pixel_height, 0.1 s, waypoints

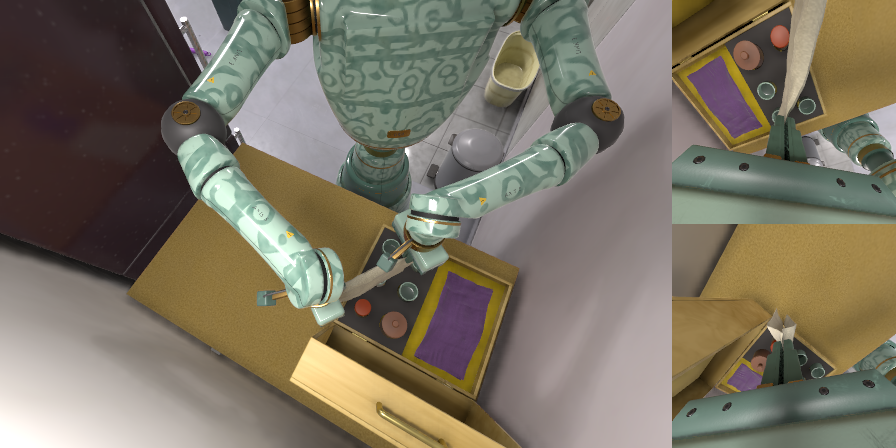R -43 640 101, 0 100 2, -44 -1 90, 2. L 139 643 189, 1 100 -1, -42 1 91, 2. Base. Camera 880, -2 93 38, 100 2 0

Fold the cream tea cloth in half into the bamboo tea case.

R321298240499501499503 L407255238499501500503 B505494577
